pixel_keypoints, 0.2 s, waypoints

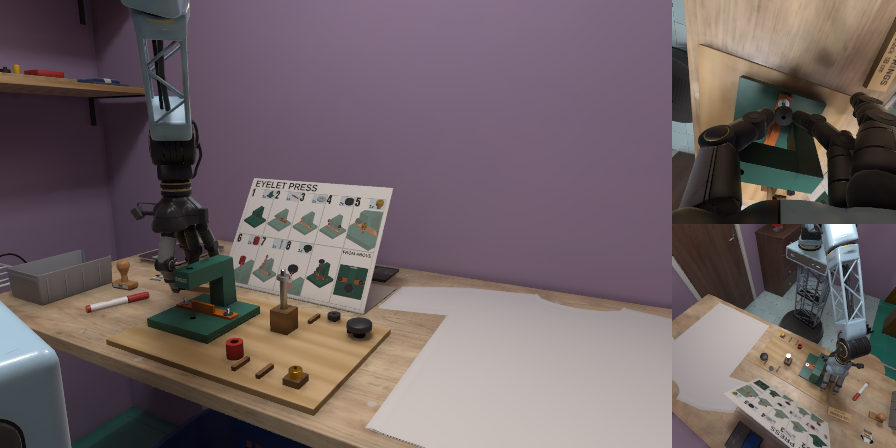R -323 114 955, 0 98 21, 22 -20 95, 22, tips 0 -24 175, 30 95 177, 0 21 177, -30 94 176. Base. Camera 405, 0 -98 -21

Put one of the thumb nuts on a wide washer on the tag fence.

R343499501344584509351578494t500509497i500500500m500486495r500500500 B500500500
